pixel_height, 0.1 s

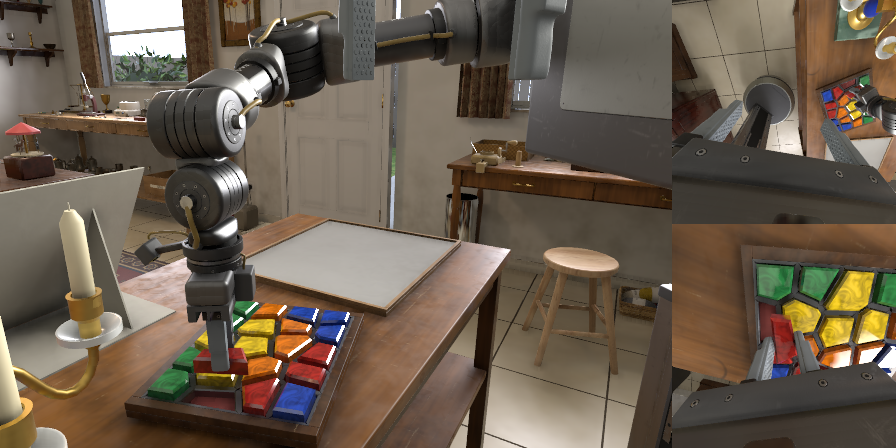R -145 331 526, 0 100 1, -5 0 100, 29. L 54 -12 285, 0 100 0, -64 0 77, 110. Base. Camera 406, 0 29 96, 100 0 0

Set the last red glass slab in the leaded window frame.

R209366070500515501471 L430057418 B500500500
